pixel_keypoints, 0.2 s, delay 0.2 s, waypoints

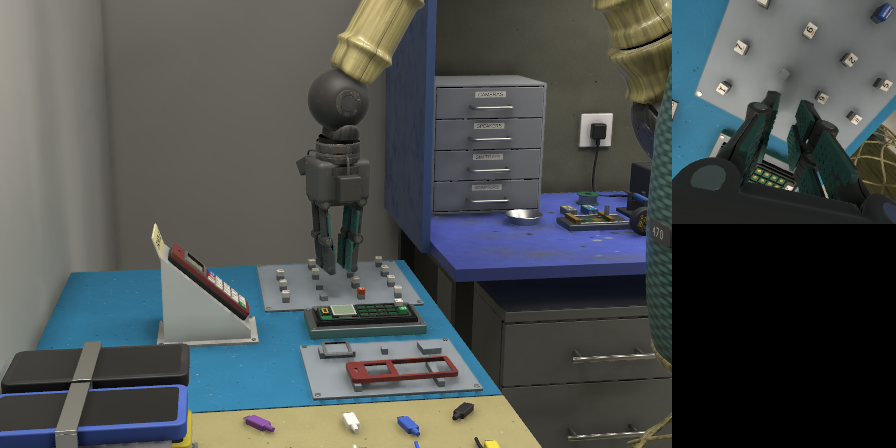R 1 48 1357, -1 96 27, 93 -9 37, 21. Camera 440, 0 -97 -25

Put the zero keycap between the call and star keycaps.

R479421534468535544491539521
